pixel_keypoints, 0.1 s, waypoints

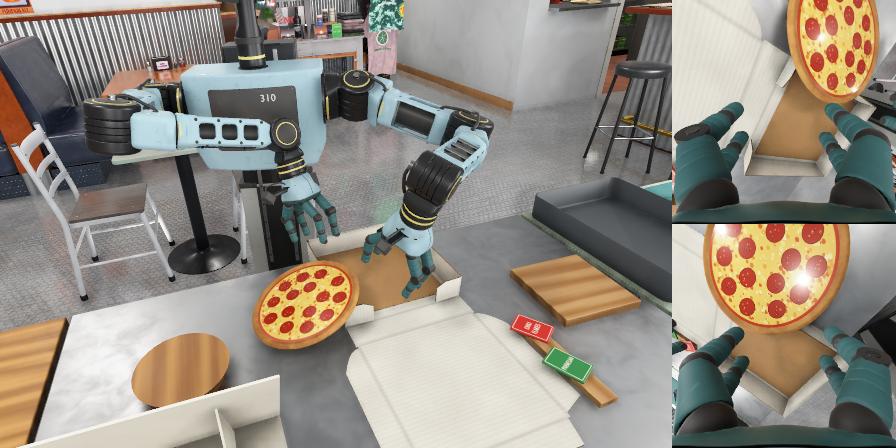R -48 21 944, 29 92 26, -67 1 74, 83, tips 18 -49 131, 19 49 131, -19 50 131, -19 -49 131. L 106 85 815, -21 71 68, -70 -59 40, 84, tips 19 50 131, 19 -50 131, -19 -50 131, -19 50 131. Base. Camera 622, -5 -87 -50

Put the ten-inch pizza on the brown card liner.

R431465509463539496448538501t500503500i500494500m500493500r500506500 L514548449492575473525630471t500495500i500505500m500504500r500495500 B500500500
